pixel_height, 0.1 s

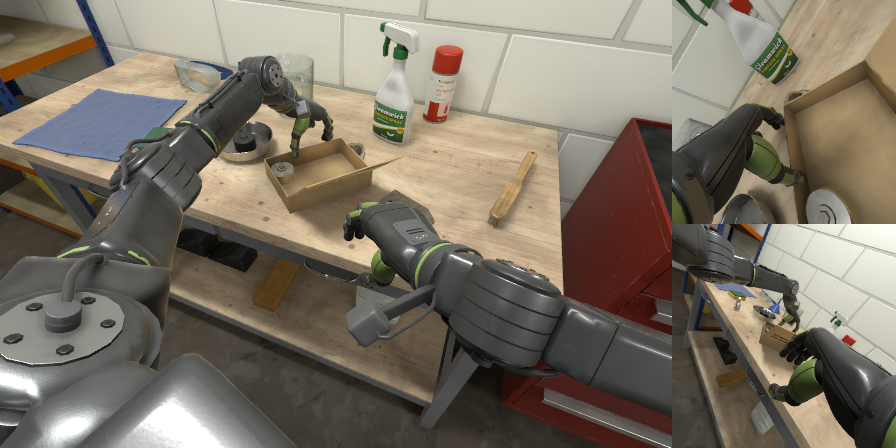R 32 360 290, -28 89 36, -26 -43 86, 46, tips 15 16 124, 21 77 125, 4 77 125, -12 78 122, -28 79 109. L -60 461 709, -5 100 8, -75 1 -66, 80, tips 16 1 125, 23 -94 126, 7 -95 125, -10 -40 64, -22 -40 58. Camera 506, 0 72 69, 100 0 0

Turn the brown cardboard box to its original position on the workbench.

R359254146500500500501t500500500i500501500m500500500r500500500l500500500 L309137065500500501499t499499500i500500500m500500500r500500500l500500500
